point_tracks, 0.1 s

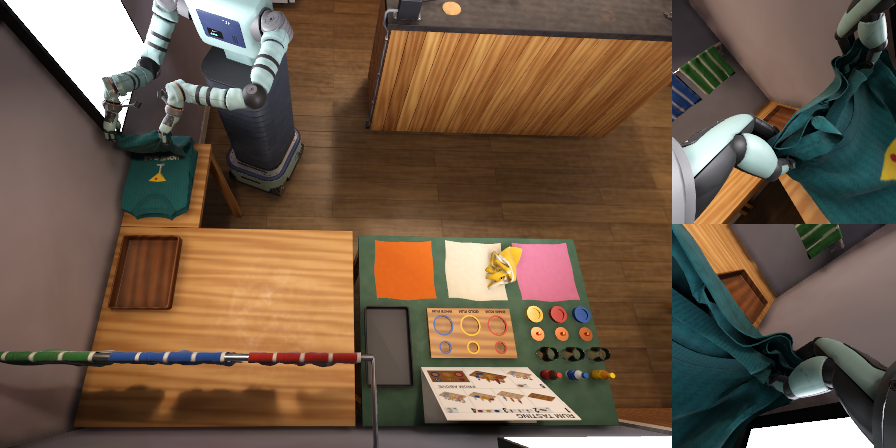R -873 -341 1443, -28 47 84, -18 83 -52, 0, tips 23 35 104, 18 51 106, 3 45 104. L -674 -339 1453, -28 45 85, 26 -81 52, 4, tips 9 -33 103, 19 -48 105, 2 -51 105. Base. Camera 1495, 4 -37 -93
0: (107.5, 115.4, 1.342)
1: (116.3, 135.3, 1.448)
2: (113.8, 138.9, 1.437)
3: (0.023, 0.035, 0.104)
4: (0.018, 0.051, 0.106)
5: (0.003, 0.045, 0.104)
10: (162.9, 117.2, 1.352)
11: (168.0, 136.1, 1.459)
12: (165.0, 140.2, 1.447)
13: (0.009, -0.033, 0.103)
14: (0.019, -0.048, 0.105)
15: (0.002, -0.051, 0.105)
base: (0.000, 0.000, 0.000)

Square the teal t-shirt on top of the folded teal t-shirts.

0: (108.1, 120.9, 1.346)
1: (116.8, 140.3, 1.452)
2: (114.3, 143.9, 1.442)
3: (0.018, 0.064, 0.088)
4: (0.016, 0.027, 0.094)
5: (0.004, 0.038, 0.100)
10: (163.4, 122.8, 1.357)
11: (168.2, 141.5, 1.464)
12: (165.7, 145.0, 1.454)
13: (0.017, -0.061, 0.089)
14: (0.016, -0.029, 0.096)
15: (0.003, -0.040, 0.100)
